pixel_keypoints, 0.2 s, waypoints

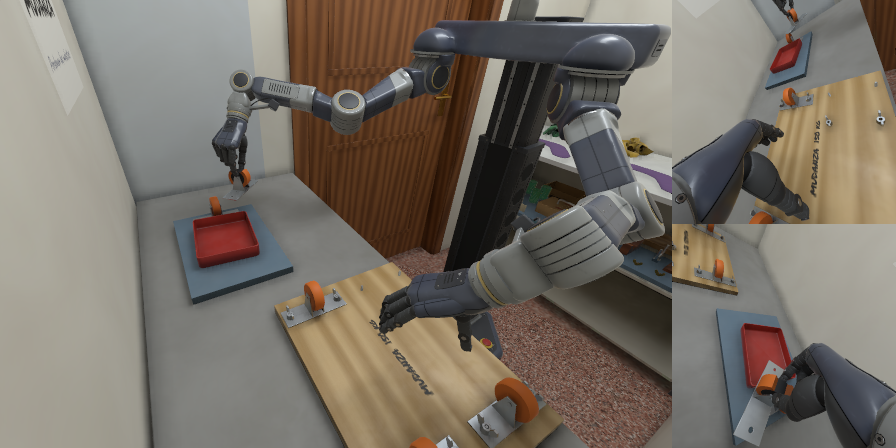R -280 -154 908, -3 84 53, -27 51 -82, 6, tips 15 32 124, 16 61 125, 6 45 63, -10 42 56, -22 42 51. L 141 164 492, -3 85 53, 90 25 -35, 96, tips 15 12 123, 21 -106 124, 4 -107 125, -13 -107 122, -28 -104 102. Base. Camera 539, 3 -84 -54

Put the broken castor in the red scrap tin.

R397355500404416496401419503t505539480i508462478m500500501r500500500l500500500 L606566500629676500554635500t500499500m500500500 B513492529
